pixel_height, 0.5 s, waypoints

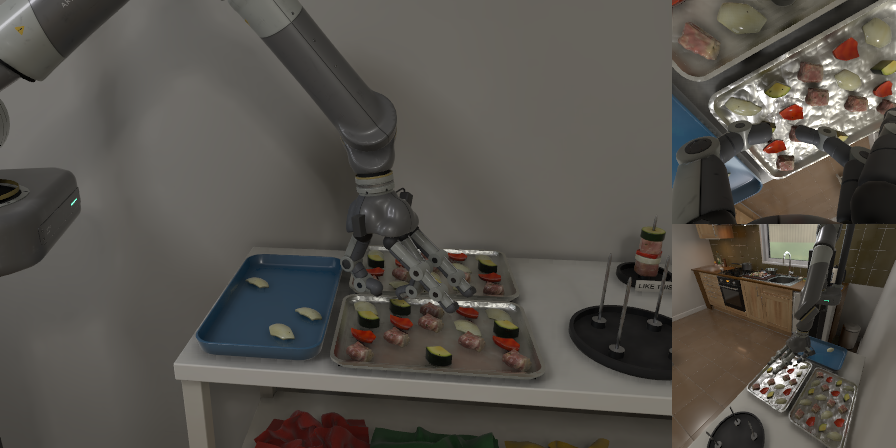R 85 433 830, 14 99 -9, 79 -17 -59, 27, tips 0 -27 158, 30 125 157, 0 24 160, -30 125 156. Base. Camera 491, 0 35 94, 100 1 0

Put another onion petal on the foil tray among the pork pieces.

R334292051502606502499t500500500i500500500m500499500r500500500 B500500500
